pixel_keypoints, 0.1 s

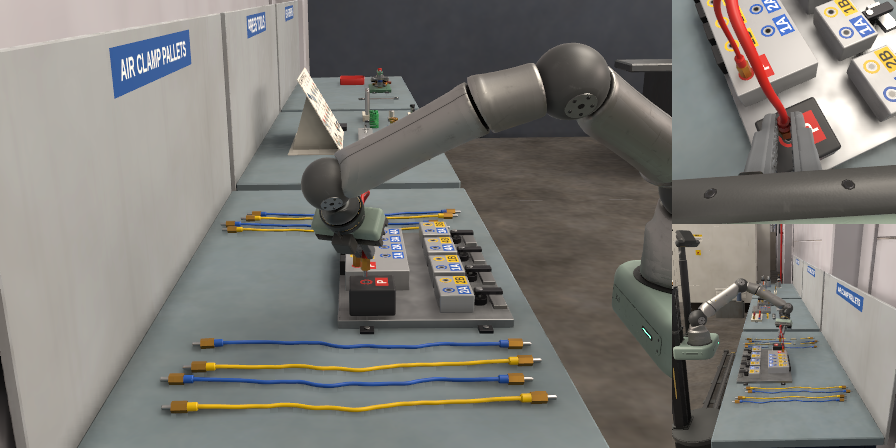R 48 45 1274, 27 47 84, 93 10 -36, 11. Base. Camera 552, -2 -95 -30

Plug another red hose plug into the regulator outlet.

R509492500521539498532541501
